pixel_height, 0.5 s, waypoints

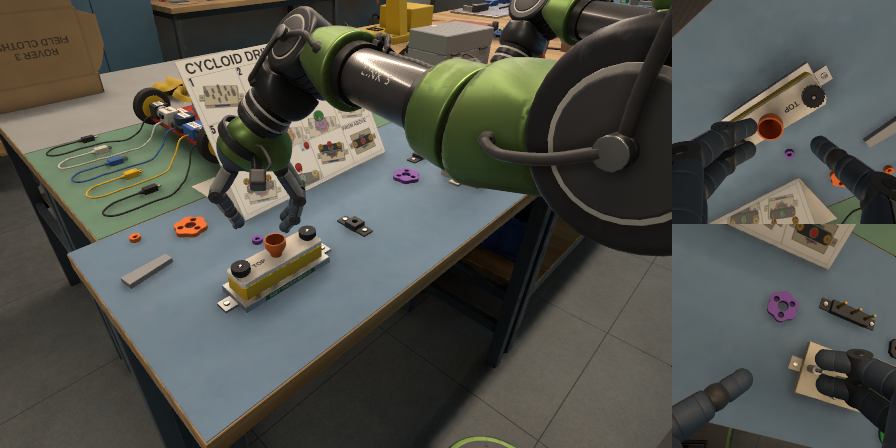R 234 318 768, -30 88 36, 36 -25 90, 49, tips 0 -34 131, 12 33 132, -12 33 132. L -105 328 495, -5 99 10, -99 -3 -10, 48, tips 0 33 145, 12 -32 147, -12 -32 147. Base. Camera 449, 0 56 83, 100 0 0

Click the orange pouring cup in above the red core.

R458133131500500499501t500500500i500501500m500501500 L232192181529488532500t500500500i500501500m500500500 B500500500
